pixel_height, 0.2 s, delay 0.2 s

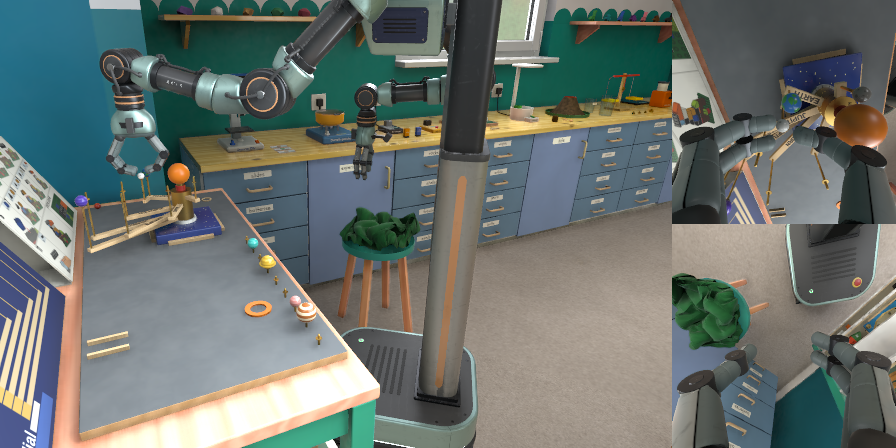R 96 431 1452, 1 100 3, -35 3 -94, 60, tips 0 -39 146, 12 38 146, -12 38 146. L -441 317 1029, 0 100 0, 98 0 21, 16, tips 0 17 129, 12 -16 131, -12 -16 130. Base. Camera 477, 0 39 92, 100 -1 0

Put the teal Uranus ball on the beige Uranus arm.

R364170046500500500501t500500500i500501500m500501500 L142168179500500500502t500502500i500498500m500498500
